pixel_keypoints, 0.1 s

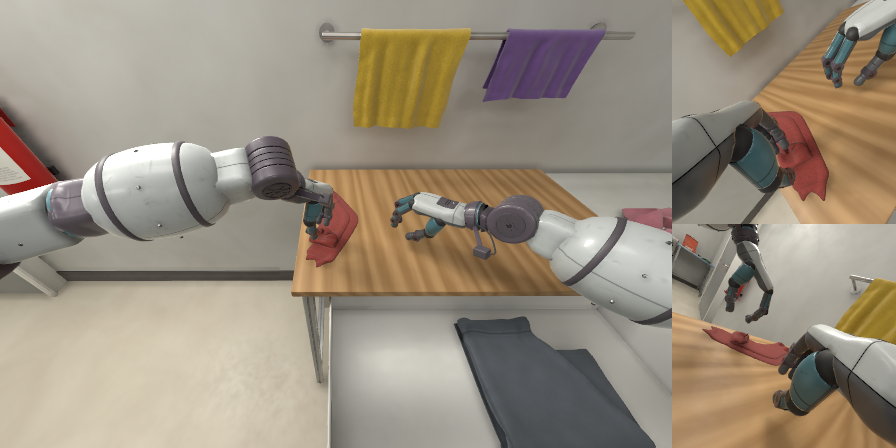R 188 11 663, -35 44 83, -66 -74 12, 30, tips 21 33 153, 30 83 155, 6 84 154. L -45 6 632, 0 74 67, -38 62 -69, 36, tips 21 -30 153, 30 -86 154, 6 -87 154. Base. Head 0 42. Camera 673, 0 -74 -67

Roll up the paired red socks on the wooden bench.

R596472500574517499559493501t500500499i500501500 L472463462471530474481507473t500500500i500500500m500500500 B500500500
